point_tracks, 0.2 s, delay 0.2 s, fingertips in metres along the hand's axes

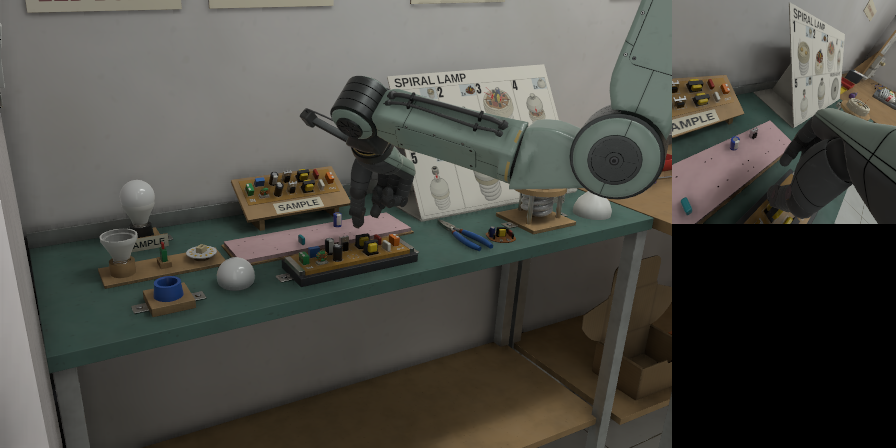R 56 -19 1130, -18 84 52, 62 -31 72, 17, tips 19 31 149, 20 82 150, 8 53 90, -13 48 79. Base. Camera 472, 1 -93 -37
0: (382.0, 150.7, 1.068)
1: (360.5, 215.5, 1.116)
2: (373.1, 209.2, 1.143)
3 thumb: (0.019, 0.031, 0.149)
4 index: (0.020, 0.082, 0.150)
5 middle: (0.008, 0.053, 0.090)
6 ring: (-0.013, 0.048, 0.079)
base: (0.000, 0.000, 0.000)

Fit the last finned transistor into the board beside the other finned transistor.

0: (375.2, 140.4, 1.121)
1: (361.4, 206.5, 1.158)
2: (365.6, 199.0, 1.191)
3 thumb: (0.019, 0.032, 0.149)
6 ring: (-0.013, 0.049, 0.079)
